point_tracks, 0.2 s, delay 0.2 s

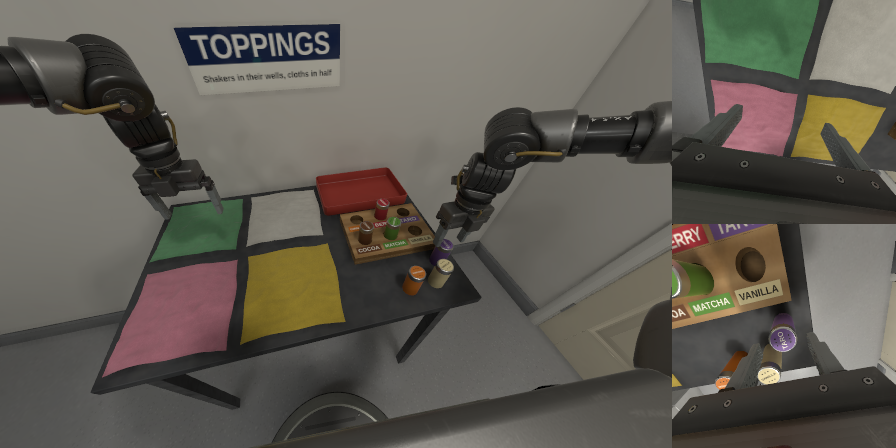R 307 41 604, 0 69 72, 97 -16 16, 62. L -343 -32 537, 0 70 72, 99 -11 10, 110. Base. Head -9 46. Camera 568, 0 -70 -72
0: (467.8, 204.6, 0.518)
1: (434.9, 240.8, 0.598)
2: (462.1, 235.5, 0.611)
10: (164.5, 165.5, 0.451)
11: (220.1, 206.8, 0.544)
12: (162.9, 212.3, 0.530)
base: (0.000, 0.000, 0.000)
head: (-0.151, 0.800)

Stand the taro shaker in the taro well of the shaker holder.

0: (464.0, 210.7, 0.533)
1: (432.4, 245.2, 0.613)
2: (459.0, 240.0, 0.626)
10: (164.6, 165.5, 0.451)
11: (220.2, 206.8, 0.544)
12: (162.9, 212.3, 0.530)
